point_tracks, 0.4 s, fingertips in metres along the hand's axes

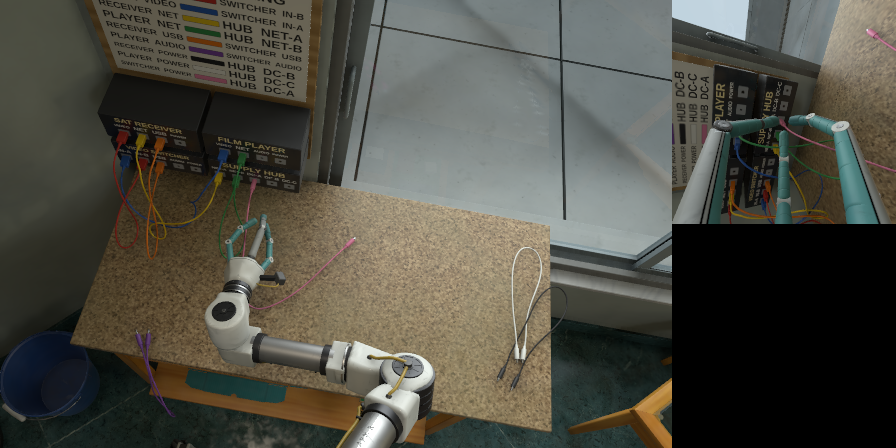R -175 -3 1313, 12 -67 73, -43 63 65, 17, tips 0 -15 199, 13 8 200, -13 7 200. Base. Camera 1419, 8 -44 -89
0: (247.2, 259.0, 1.225)
1: (262.2, 216.8, 1.301)
2: (256.8, 226.9, 1.325)
3 thumb: (0.000, -0.015, 0.199)
4 index: (0.013, 0.008, 0.200)
5 middle: (-0.013, 0.007, 0.200)
base: (0.000, 0.000, 0.000)

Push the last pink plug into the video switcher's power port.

0: (279.8, 259.3, 1.261)
1: (302.8, 228.8, 1.351)
2: (296.1, 239.6, 1.372)
